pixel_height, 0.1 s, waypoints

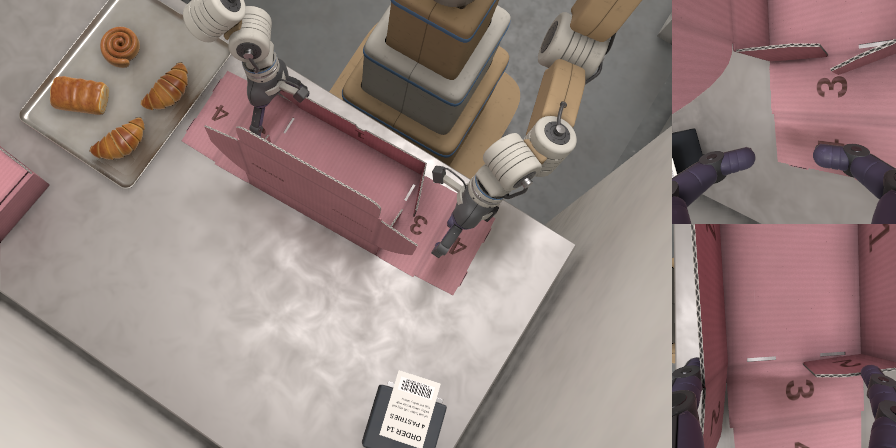R -112 1285 484, 13 96 -25, -57 -13 -81, 126, tips 0 -75 146, 0 76 146. L 182 1256 252, -32 89 -31, 45 43 78, 44, tips 0 31 130, 0 -30 130. Base. Camera 1360, -1 98 22, 100 1 0

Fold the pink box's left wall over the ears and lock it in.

R281119067504500498493t500502500i500483506 L452243095485547484500t500500500i500500500 B500500500
